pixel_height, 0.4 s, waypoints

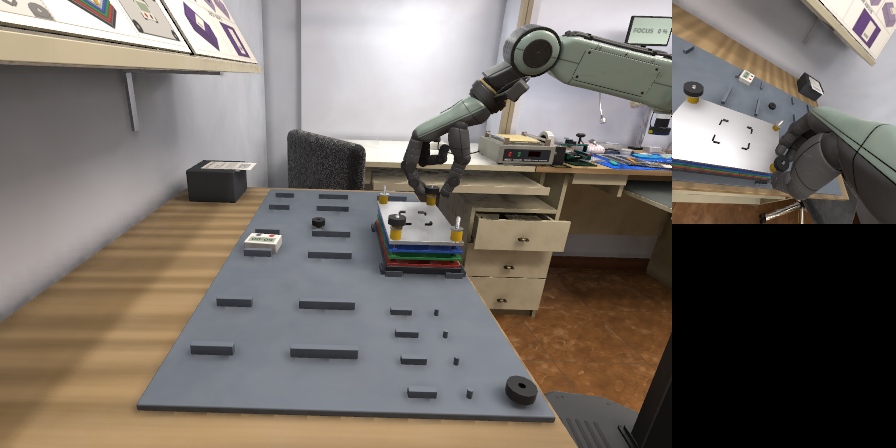R 185 184 691, 1 100 0, -93 1 38, 25, tips 19 34 148, 31 78 149, 8 78 149, -13 49 76. Base. Camera 281, 1 36 93, 100 -3 0

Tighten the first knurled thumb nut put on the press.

R432186097500453501502t501499500i500500500m500501500r500500503 B500500500
